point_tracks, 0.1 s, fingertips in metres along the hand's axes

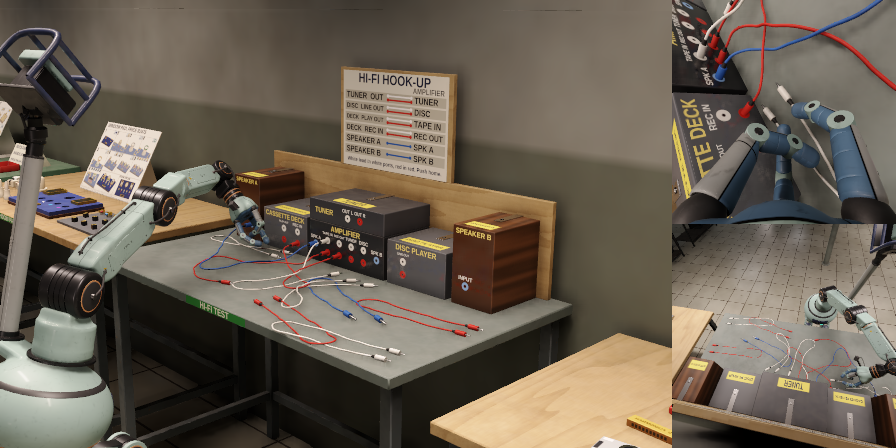R -221 46 2681, 58 78 -22, -58 59 56, 28, tips 0 28 102, 17 9 146, -17 9 147. Base. Camera 745, 0 -97 -24
0: (240.4, 207.6, 2.707)
1: (266.7, 233.6, 2.667)
2: (258.3, 242.8, 2.694)
3 thumb: (0.000, 0.028, 0.102)
4 index: (0.017, 0.009, 0.146)
5 middle: (-0.017, 0.009, 0.147)
base: (0.000, 0.000, 0.000)

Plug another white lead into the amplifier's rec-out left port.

0: (246.0, 213.2, 2.699)
1: (272.5, 239.4, 2.659)
2: (264.0, 248.6, 2.686)
